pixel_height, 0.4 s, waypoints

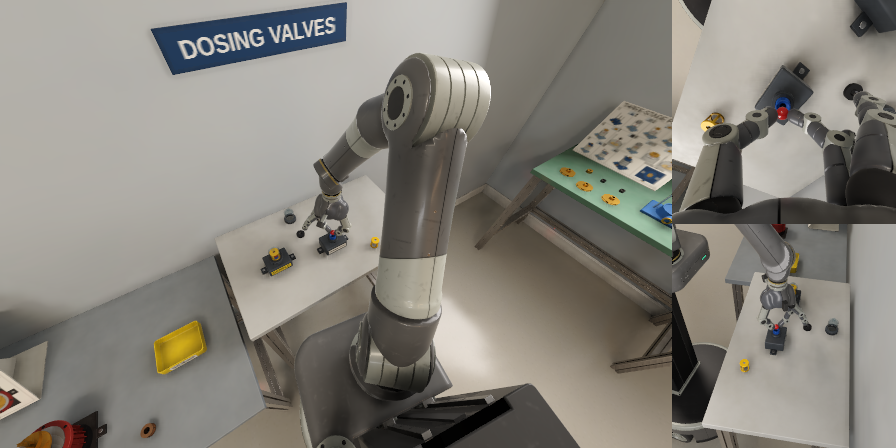R -14 717 535, 0 100 0, -91 0 42, 12, tips 0 -21 176, 30 98 175, 0 15 177, -30 98 175. Camera 816, 0 79 62, 100 0 0

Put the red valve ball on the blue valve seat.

R331231087500500500488t500507498i500500500m500493498r500500500
